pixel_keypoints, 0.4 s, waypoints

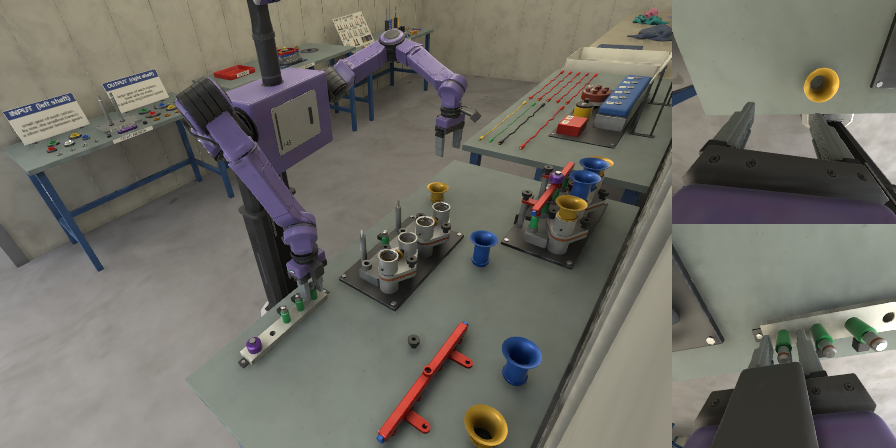R -64 181 1023, 10 81 58, -67 49 -56, 36. L 396 -267 1338, 10 80 59, -80 42 -44, 78. Base. Camera 781, -10 -80 -59

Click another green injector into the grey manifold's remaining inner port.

R469548500478595490473601510 L613337500601393500619379500
